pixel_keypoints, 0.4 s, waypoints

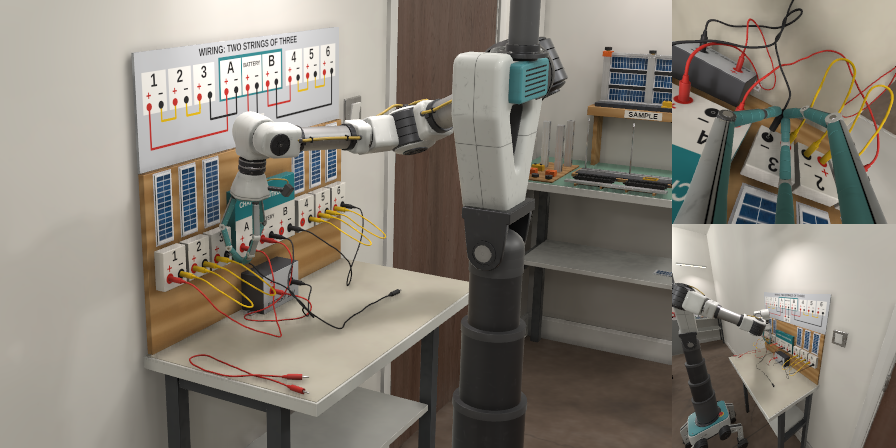R -203 77 2166, -11 94 33, -53 23 -82, 4, tips 0 -11 200, 3 3 198, -7 7 199. Base. Camera 1631, 0 -96 -27

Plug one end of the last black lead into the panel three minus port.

R409473502408548501403550503t500506498i497496499m505495498 B500500500
